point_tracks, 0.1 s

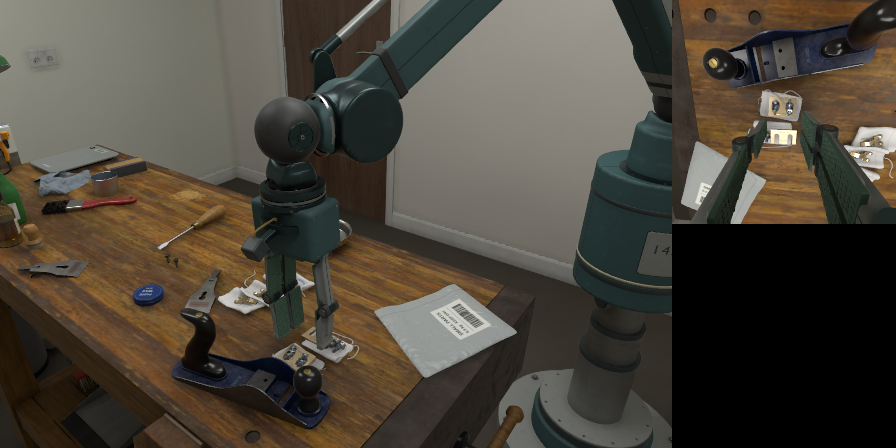R -46 155 770, 5 91 42, -80 -21 56, 58. Camera 526, -2 -90 -45
0: (298.4, 255.3, 0.720)
1: (325.0, 332.6, 0.748)
2: (285.9, 316.0, 0.792)

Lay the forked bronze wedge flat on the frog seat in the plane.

0: (298.5, 259.7, 0.724)
1: (325.0, 336.3, 0.753)
2: (286.0, 319.5, 0.797)
